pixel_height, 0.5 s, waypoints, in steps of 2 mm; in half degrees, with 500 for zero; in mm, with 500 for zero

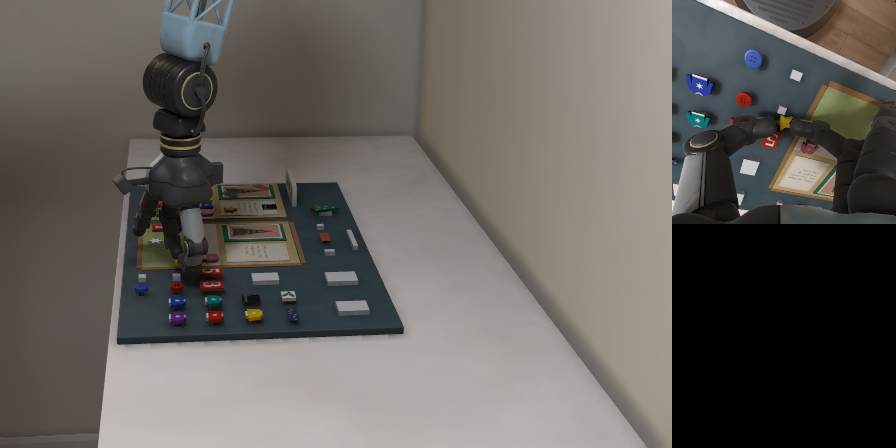R -219 650 1592, -2 100 3, -44 -4 90, 16, tips 0 -22 158, 30 121 160, 0 18 160, -30 117 163. Camera 1542, 1 34 94, 100 -3 0

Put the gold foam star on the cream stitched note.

R227243447500500500497t500501499i500501499m500499499r500503497
